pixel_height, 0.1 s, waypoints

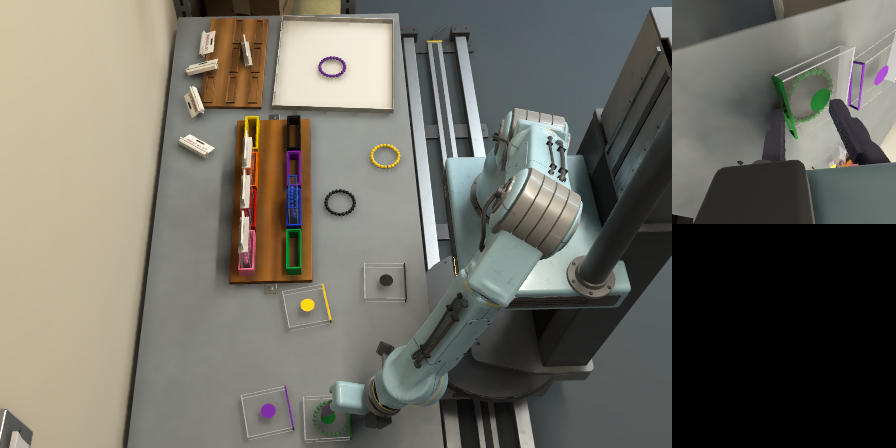R 34 1265 405, -47 88 -2, -88 -47 -4, 46. Base. Camera 1281, 0 85 53, 100 0 0

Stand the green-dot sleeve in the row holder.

R355409018499500526500 B500499500
